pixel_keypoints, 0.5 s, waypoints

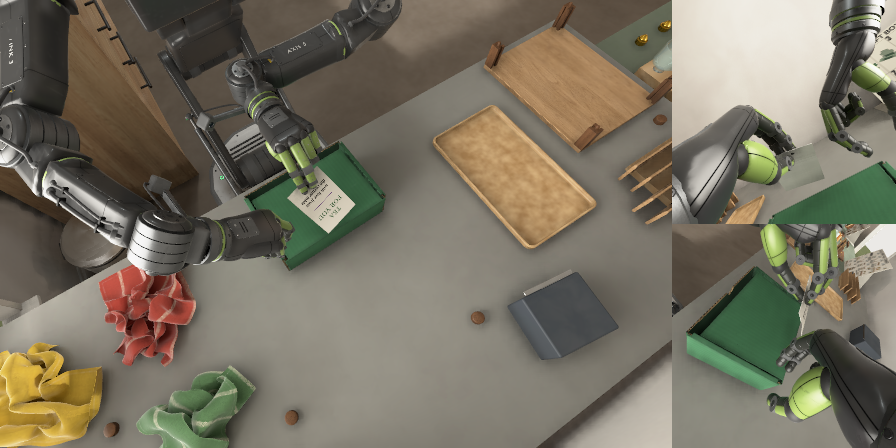R -128 37 655, 3 40 92, 86 -48 18, 38, tips 15 20 124, 24 73 125, 6 73 125, -10 40 66, -21 39 59. L -53 -69 637, 46 82 35, -32 -21 92, 0, tips 14 -41 123, 23 -53 125, 6 -55 124, -10 -42 58, -22 -41 52. Base. Camera 741, -6 -39 -92

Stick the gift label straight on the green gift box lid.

R411487500412541499443515500t500500500m500501500l500500500 L433346499467438500470440500t501497499i500501500m500502499r500500499l501500500 B500500500
